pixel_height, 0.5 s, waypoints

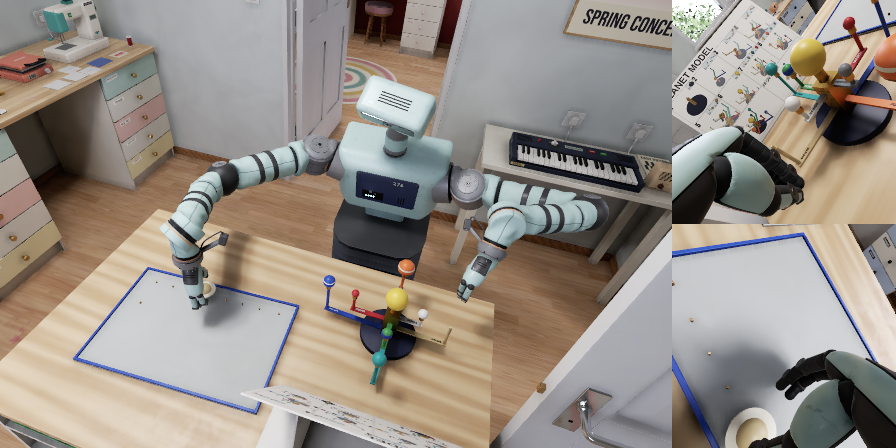R -272 814 642, -1 85 52, 1 52 -85, 51, tips 13 8 104, 20 71 105, 5 71 105. L 355 756 608, 0 100 0, 56 0 83, 0, tips 13 -35 104, 20 -42 105, 5 -41 105. Base. Camera 888, 4 67 74, 100 -7 0

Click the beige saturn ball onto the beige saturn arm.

R199286070504501500501t500500500i500500500m500500500 L463294132499500501501t501498499i500502500m500501499 B500500500
